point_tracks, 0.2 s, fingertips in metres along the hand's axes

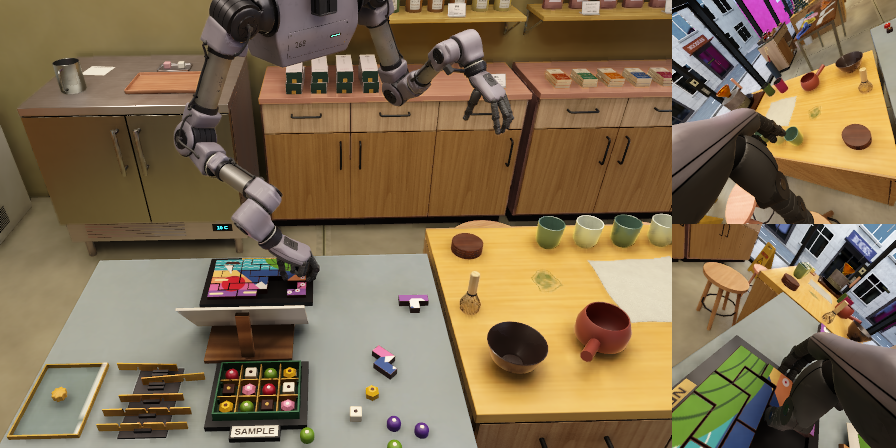R -102 137 1421, 1 83 56, 100 -3 2, 45, tips 16 15 124, 23 76 125, 5 75 126, -12 43 56, -28 40 50. L 421 -289 1533, 1 82 57, -66 -42 62, 96, tips 15 12 123, 26 -105 124, 5 -106 125, -16 -106 122, -40 -102 103. Base. Camera 953, -1 -82 -57
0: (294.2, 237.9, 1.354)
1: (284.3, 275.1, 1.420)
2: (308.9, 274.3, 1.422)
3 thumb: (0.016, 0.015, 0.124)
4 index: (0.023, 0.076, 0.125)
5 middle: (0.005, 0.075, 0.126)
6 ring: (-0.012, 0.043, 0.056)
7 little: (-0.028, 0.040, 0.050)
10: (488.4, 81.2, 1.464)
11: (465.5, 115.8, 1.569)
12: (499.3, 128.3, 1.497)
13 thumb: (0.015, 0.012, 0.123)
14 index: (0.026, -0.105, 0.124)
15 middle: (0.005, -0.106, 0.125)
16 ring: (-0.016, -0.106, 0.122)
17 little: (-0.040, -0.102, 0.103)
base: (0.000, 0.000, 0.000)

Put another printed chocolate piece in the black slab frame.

0: (294.2, 238.2, 1.355)
1: (287.0, 275.3, 1.421)
2: (306.3, 274.7, 1.422)
3 thumb: (0.015, 0.018, 0.124)
4 index: (0.023, 0.074, 0.125)
5 middle: (0.005, 0.074, 0.126)
7 little: (-0.028, 0.040, 0.051)
10: (488.4, 81.2, 1.464)
11: (465.6, 115.8, 1.569)
12: (499.3, 128.3, 1.497)
